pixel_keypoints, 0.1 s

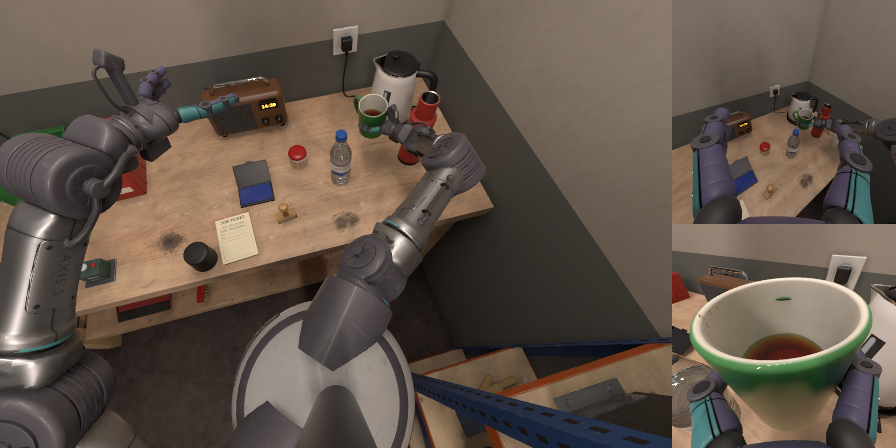R 100 -301 800, -63 -56 54, 74 -65 18, 70, tips 0 -40 95, 8 41 96, -8 41 97. L -171 -164 345, 36 -72 60, 93 34 -16, 83, tips 0 50 96, 8 -49 97, -8 -49 96. Camera 1647, 0 -41 -91

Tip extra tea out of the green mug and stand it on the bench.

R553357517513345516531322516t500546487i500460493m500460493 L278378499t500500500i500500500m500501500
